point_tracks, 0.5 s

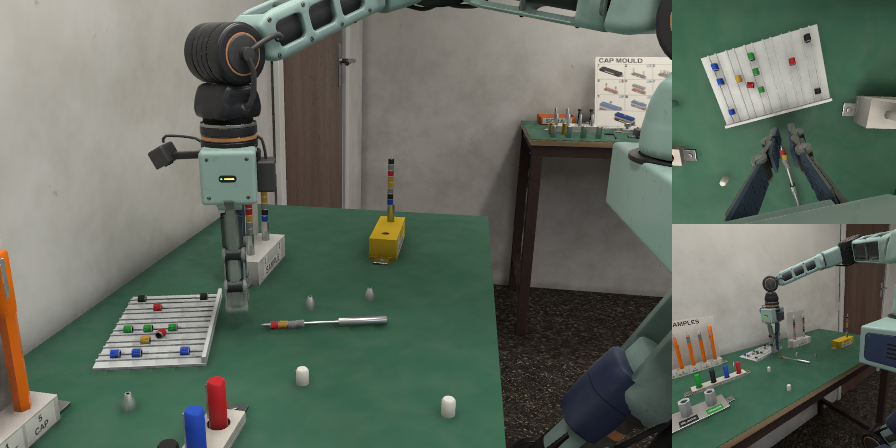R -120 83 751, 0 96 29, -9 -29 95, 14. Base. Camera 340, 0 -96 -29
0: (231.2, 195.8, 0.715)
1: (235.2, 297.1, 0.734)
2: (237.0, 285.9, 0.767)
base: (0.000, 0.000, 0.000)

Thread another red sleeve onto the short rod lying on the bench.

0: (148.7, 192.7, 0.743)
1: (154.9, 290.3, 0.762)
2: (159.7, 279.7, 0.795)
